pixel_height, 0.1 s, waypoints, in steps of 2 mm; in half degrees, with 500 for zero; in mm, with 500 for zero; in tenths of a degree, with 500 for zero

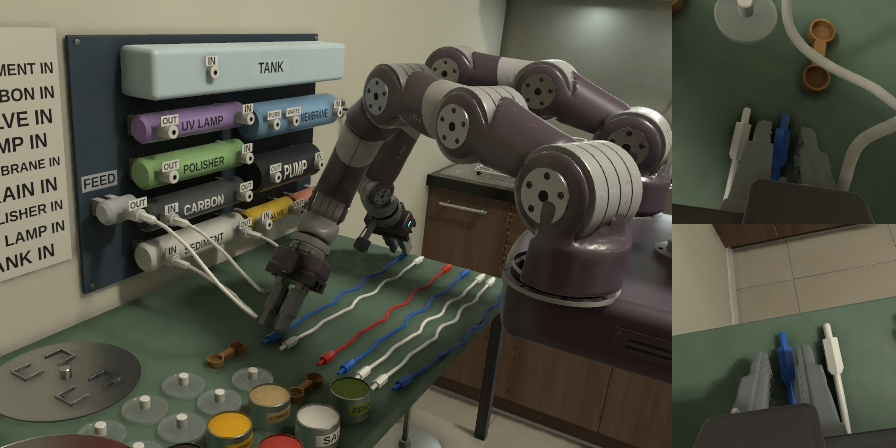R 176 505 1364, 36 76 54, 84 -2 -54, 21. L -70 506 971, -35 77 -54, -85 -2 53, 21. Base. Camera 1398, 2 32 95, 100 -6 0

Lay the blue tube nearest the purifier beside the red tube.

R399253438499500501500 L274330438500501499500 B500500500
